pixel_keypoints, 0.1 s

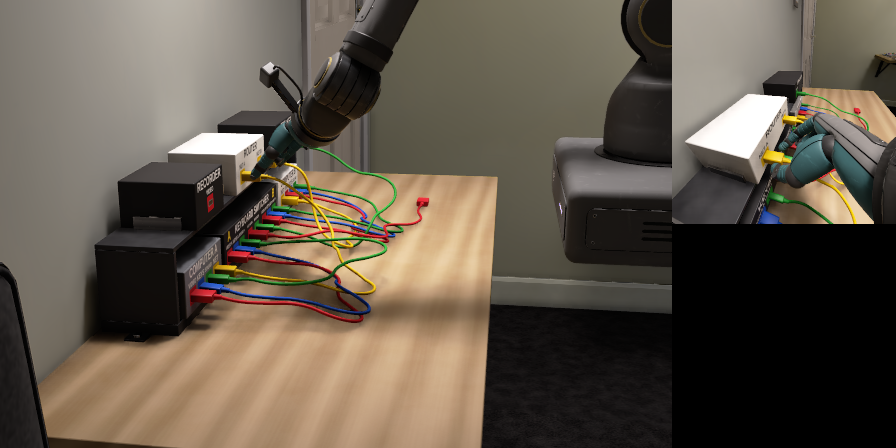R -104 -74 1237, -71 63 31, 23 -21 95, 9, tips 9 26 103, 12 59 105, 6 37 54. Base. Camera 1165, -1 -96 -28

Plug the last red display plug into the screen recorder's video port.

R500302493432395495441390499t503493502i500501500m500499506
